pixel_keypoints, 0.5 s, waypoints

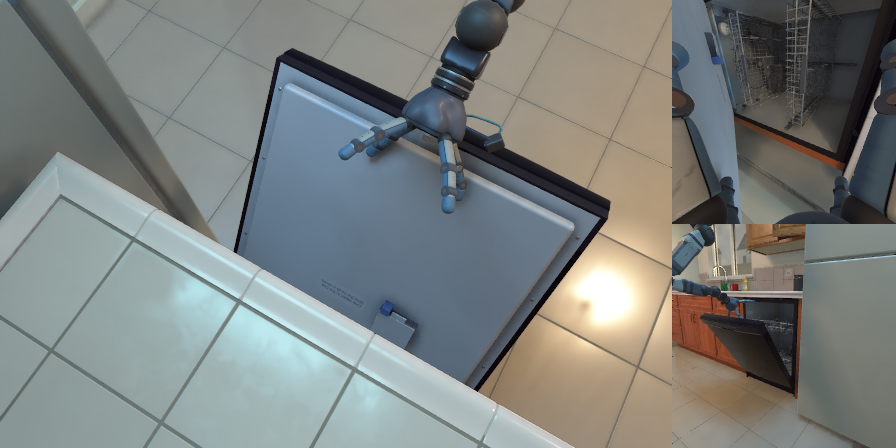R 100 -60 867, -42 87 26, -81 -23 -53, 150, tips 0 -112 128, 114 0 129, 0 114 129, -114 0 128. Base. Camera 1562, -1 -35 -94

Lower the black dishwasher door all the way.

R618306596623418602545388617t500496496i500500500m500500500r500500500
